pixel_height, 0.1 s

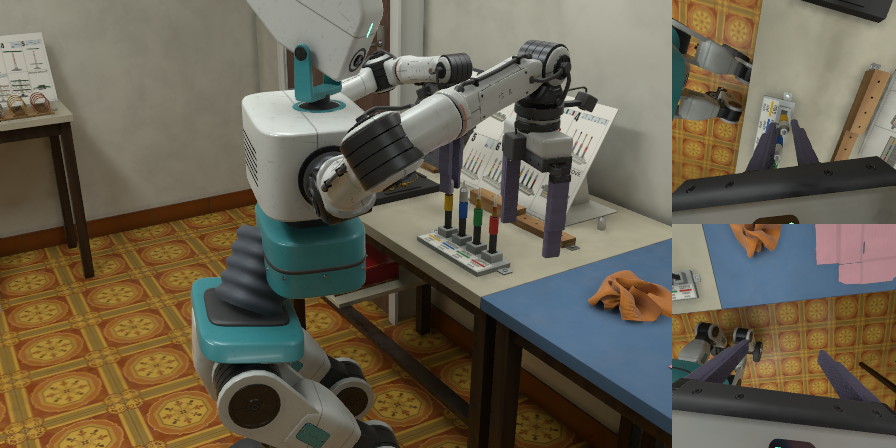R 288 475 1092, 0 100 0, 25 0 -97, 128. L 241 584 1610, 0 100 0, 63 0 77, 27. Base. Camera 718, -1 39 92, 100 2 0

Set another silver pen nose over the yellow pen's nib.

R528230242 L449184134500497500506 B500500500
